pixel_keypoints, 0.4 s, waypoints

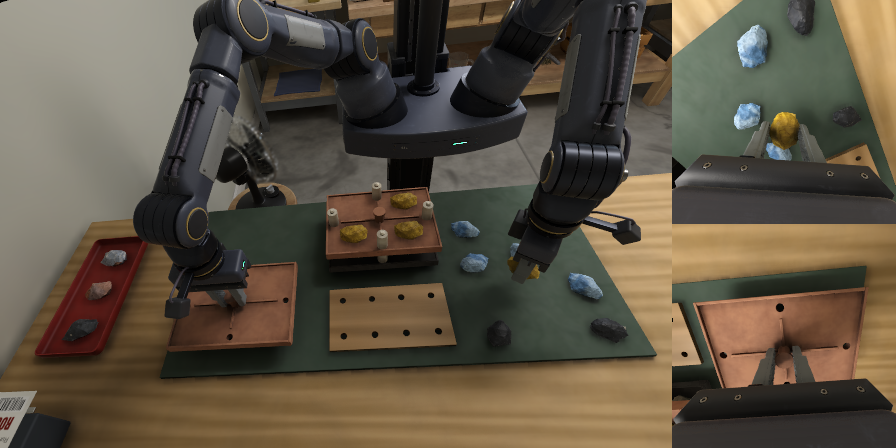R -189 136 615, 11 63 77, -99 8 8, 23. L 332 74 598, 11 63 77, -57 67 -47, 40. Base. Camera 615, -11 -63 -77

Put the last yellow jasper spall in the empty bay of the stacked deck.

R355477460390544467380545464 L655437496627520511650501482 B500500500
